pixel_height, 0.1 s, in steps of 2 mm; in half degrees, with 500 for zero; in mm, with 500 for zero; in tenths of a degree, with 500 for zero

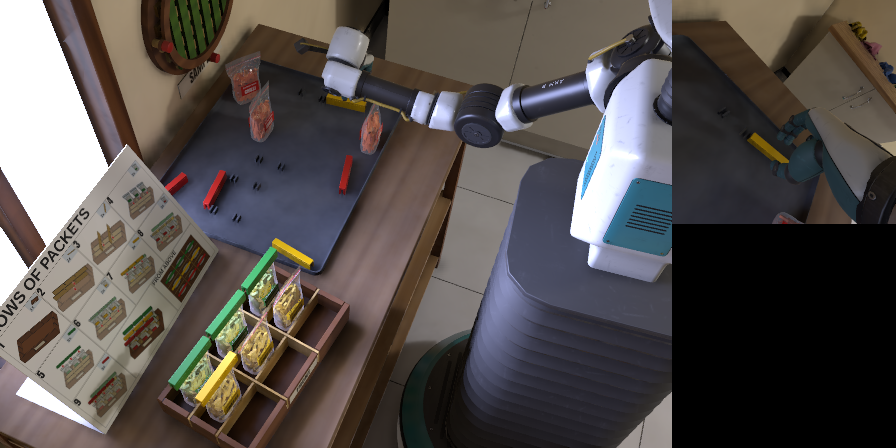R 29 1177 1225, -2 100 -7, 18 7 98, 33, tips 15 23 124, 24 70 125, 6 70 125, -10 40 66, -22 39 60. Base. Camera 2044, 0 82 58, 100 0 0

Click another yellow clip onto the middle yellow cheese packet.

R346089430500500500501t500500500i500500501m500500500l500500500 B500500500
